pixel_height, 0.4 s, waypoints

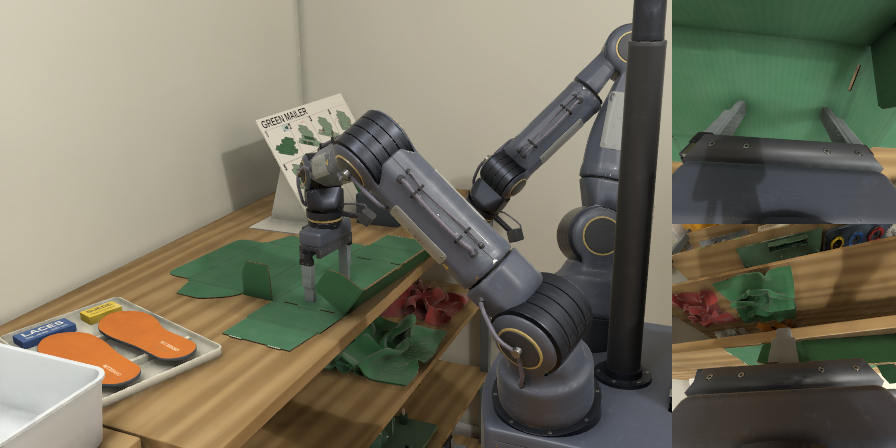R 196 558 1500, -46 84 30, -54 0 -84, 0. L -39 563 1398, 0 100 0, -54 0 -84, 109. Base. Camera 578, -1 30 95, 100 4 0

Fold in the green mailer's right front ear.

R417236057500500501501 L327289003499500500501 B500500500
